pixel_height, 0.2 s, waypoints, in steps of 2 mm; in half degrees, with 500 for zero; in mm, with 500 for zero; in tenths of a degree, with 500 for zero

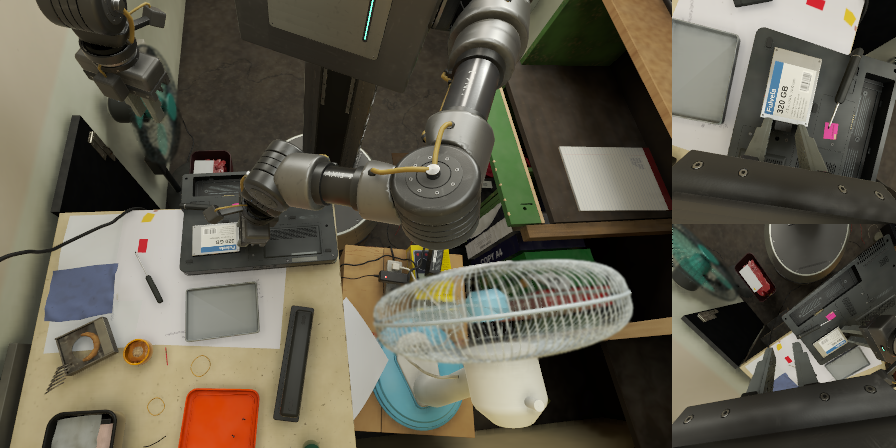R -276 542 419, 0 100 0, 95 0 -32, 25. L -128 746 272, -35 94 -4, -13 0 99, 33. Base. Camera 1529, 9 92 37, 99 -10 0

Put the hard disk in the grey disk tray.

R147110494 L242233388500500500500 B500500500
